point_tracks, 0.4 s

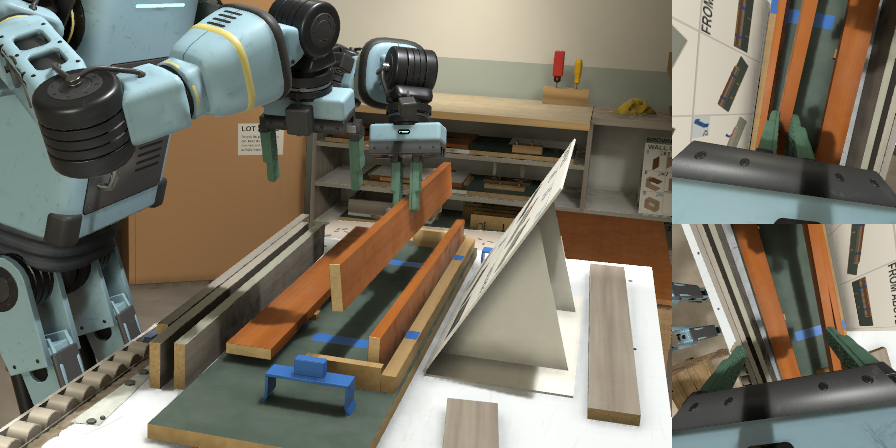R -29 -66 1303, 6 88 48, 94 11 -32, 110. L 107 -31 1474, -4 100 -9, -95 -1 32, 15. Base. Camera 494, 5 -97 -25
0: (307.1, 90.9, 1.245)
1: (269.3, 169.8, 1.323)
2: (358.8, 179.1, 1.282)
10: (407.3, 125.2, 1.485)
11: (393.7, 202.5, 1.479)
12: (415.6, 202.5, 1.468)
base: (0.000, 0.000, 0.000)

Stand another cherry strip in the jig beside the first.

0: (280.8, 81.0, 1.229)
1: (254.9, 171.9, 1.295)
2: (346.9, 163.2, 1.257)
10: (420.1, 144.6, 1.482)
11: (405.0, 221.3, 1.480)
12: (417.8, 222.6, 1.475)
